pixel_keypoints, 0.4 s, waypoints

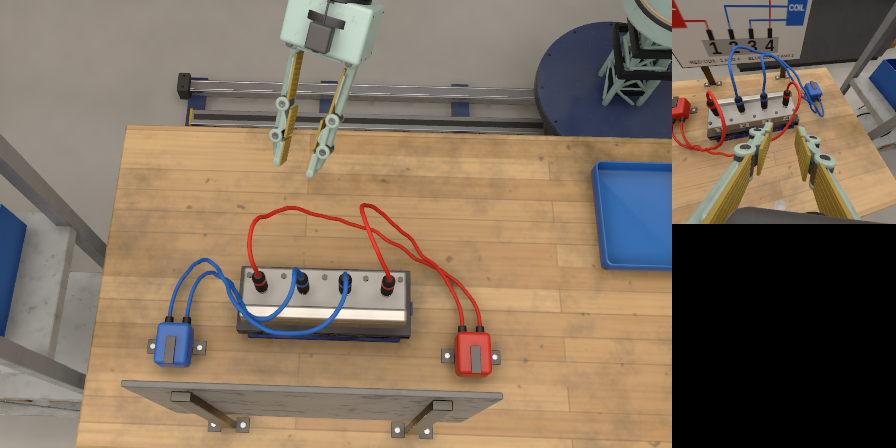R -56 -106 1057, -26 87 43, -93 -34 14, 40. Camera 1184, -1 -36 -93

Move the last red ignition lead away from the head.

done
